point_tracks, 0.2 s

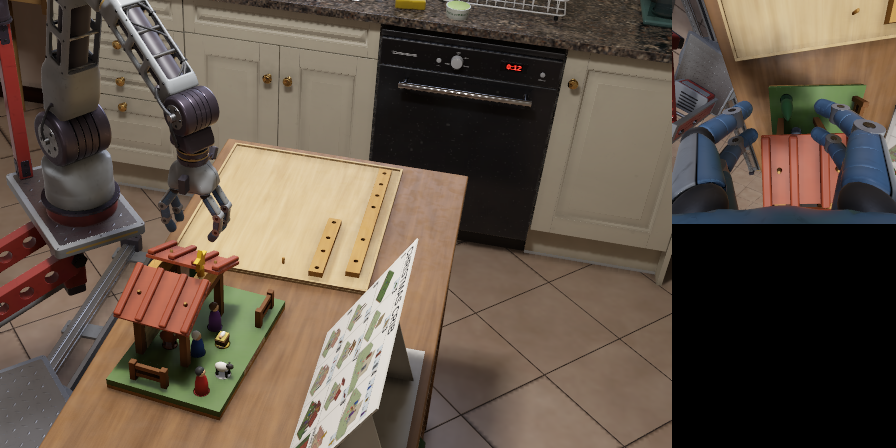R -272 2 1848, -5 82 58, 95 22 -23, 69, tips 18 -43 147, 18 42 147, -18 41 146, -18 -41 146. Base. Camera 1253, 5 -81 -58
0: (192.8, 171.7, 1.779)
1: (174.2, 219.0, 1.858)
2: (215.9, 229.0, 1.838)
3: (0.018, -0.043, 0.147)
4: (0.018, 0.042, 0.147)
5: (-0.018, 0.041, 0.146)
6: (-0.018, -0.041, 0.146)
base: (0.000, 0.000, 0.000)

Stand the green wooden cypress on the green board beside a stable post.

0: (186.0, 137.8, 1.755)
1: (166.8, 186.8, 1.835)
2: (209.9, 197.0, 1.815)
4: (0.018, 0.043, 0.147)
5: (-0.018, 0.043, 0.146)
6: (-0.018, -0.042, 0.146)
